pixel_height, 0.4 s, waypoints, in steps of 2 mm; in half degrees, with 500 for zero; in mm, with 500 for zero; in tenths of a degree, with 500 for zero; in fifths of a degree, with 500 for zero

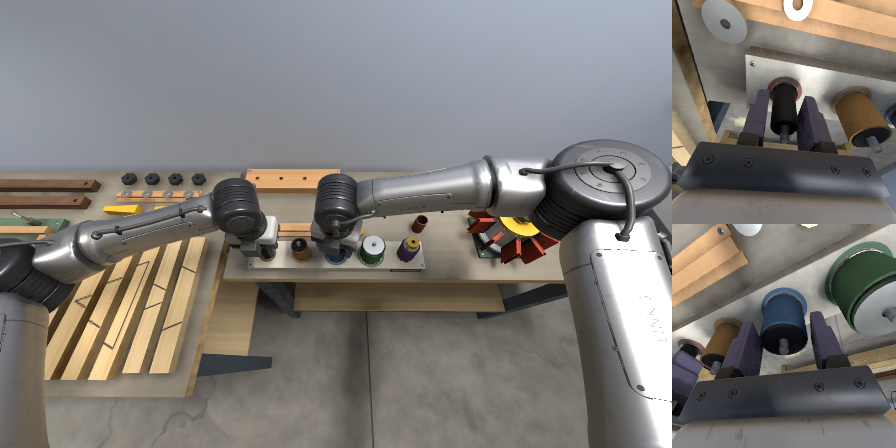R 1 512 230, 0 100 0, 96 0 -26, 53. L -170 525 231, 0 100 0, 100 0 0, 32. Base. Head 0 61. Camera 1451, 0 87 49, 100 0 0

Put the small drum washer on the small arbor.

R359229490500489500489 L263232492500523500511 B500500500
